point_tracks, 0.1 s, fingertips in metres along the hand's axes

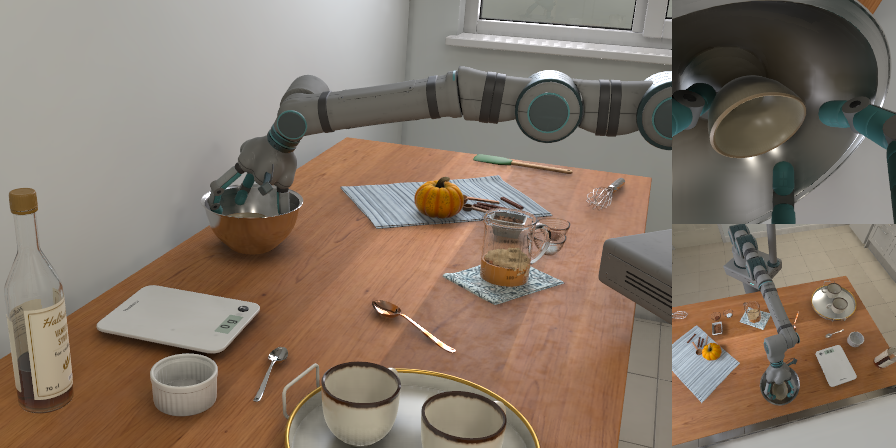R -195 -28 1618, -50 69 53, -74 -66 16, 89, tips 0 -76 181, 39 23 179, -36 20 178. Camera 636, 3 -93 -36
0: (264.7, 165.3, 1.554)
1: (257.3, 226.8, 1.609)
2: (218.1, 191.3, 1.626)
3 thumb: (0.000, -0.076, 0.181)
4 index: (0.039, 0.023, 0.179)
5 middle: (-0.036, 0.020, 0.178)

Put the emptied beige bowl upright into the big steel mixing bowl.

0: (267.1, 155.0, 1.545)
1: (259.8, 217.5, 1.599)
2: (219.7, 181.3, 1.617)
3 thumb: (0.000, -0.079, 0.177)
